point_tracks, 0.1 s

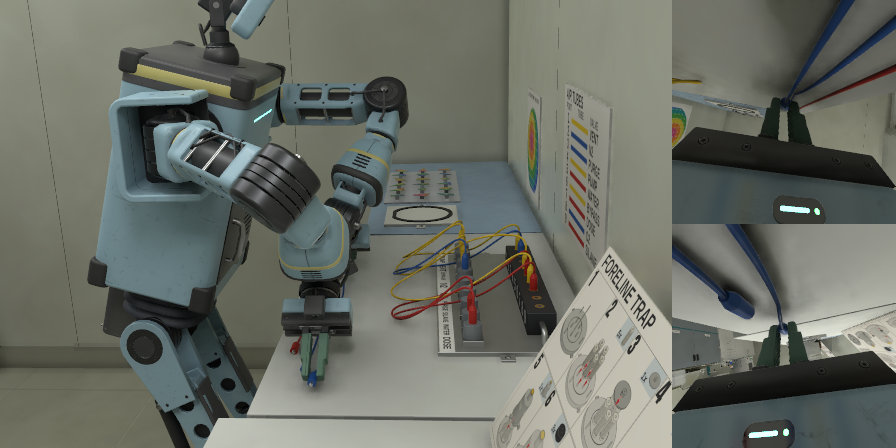R -36 231 1225, -6 81 -58, 99 -2 -13, 12. L 29 69 1808, 11 39 91, -99 2 11, 12. Base. Camera 570, -5 -96 -26
0: (317.7, 304.0, 1.295)
1: (302.2, 370.6, 1.227)
2: (322.5, 370.6, 1.222)
10: (342.5, 233.4, 1.699)
11: (340.7, 253.1, 1.810)
12: (354.6, 252.8, 1.807)
base: (0.000, 0.000, 0.000)

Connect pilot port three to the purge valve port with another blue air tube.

0: (328.8, 280.9, 1.294)
1: (322.1, 348.0, 1.229)
2: (334.6, 347.0, 1.226)
10: (350.3, 215.6, 1.686)
11: (353.8, 239.3, 1.793)
12: (362.5, 238.3, 1.790)
